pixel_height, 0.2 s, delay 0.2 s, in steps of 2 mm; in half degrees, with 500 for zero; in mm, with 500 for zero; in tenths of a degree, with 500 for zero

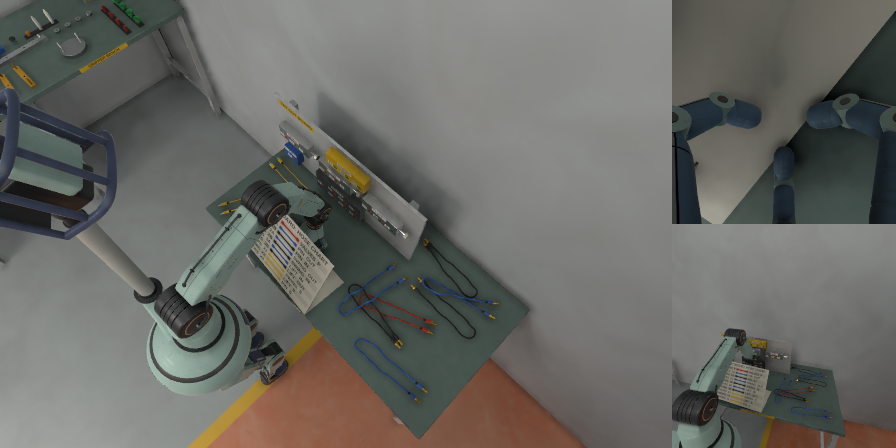R -145 1512 617, -22 96 -19, 73 30 62, 40, tips 0 -28 132, 24 14 132, -24 14 133. Base. Camera 2278, -2 90 43, 100 2 0

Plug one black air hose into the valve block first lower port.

R300250383500500500501t500500500i501500500m500500500 B500500500
